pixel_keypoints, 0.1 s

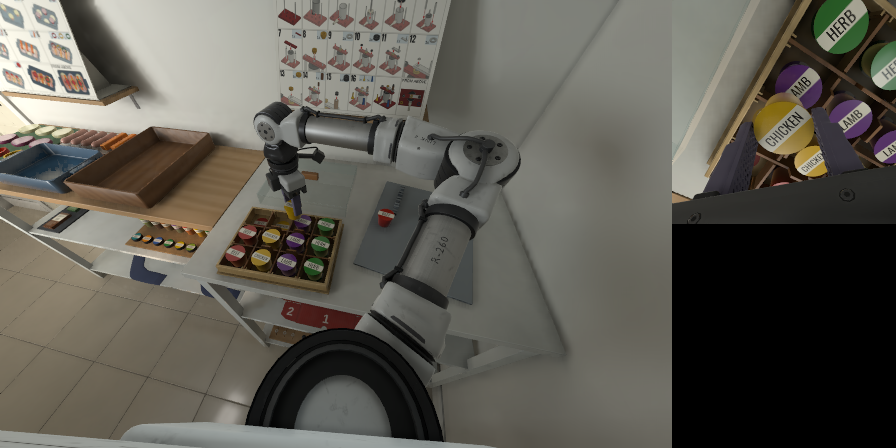R -119 -53 614, 1 65 76, 56 63 -55, 48. Base. Camera 534, 0 -65 -76

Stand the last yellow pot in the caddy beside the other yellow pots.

R432414504438459500447478508
